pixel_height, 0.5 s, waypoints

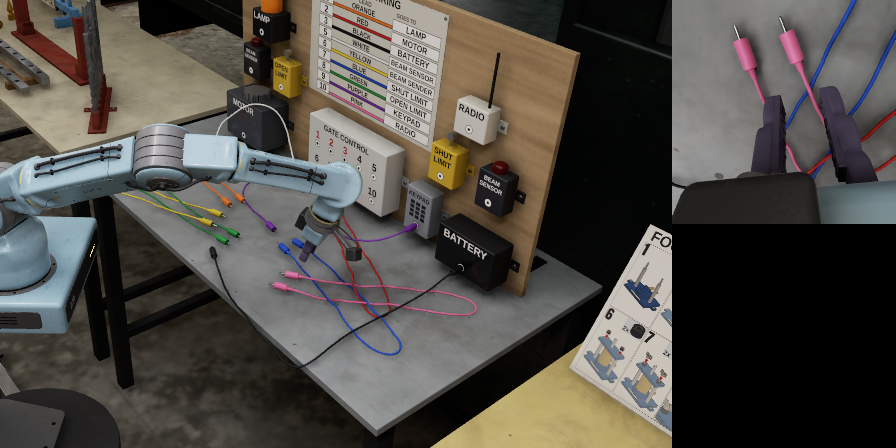R -13 925 1306, -30 94 13, 42 1 91, 24. Base. Camera 1004, 3 55 84, 100 -5 0

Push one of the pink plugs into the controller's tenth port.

R302259063501497503500 B500500500
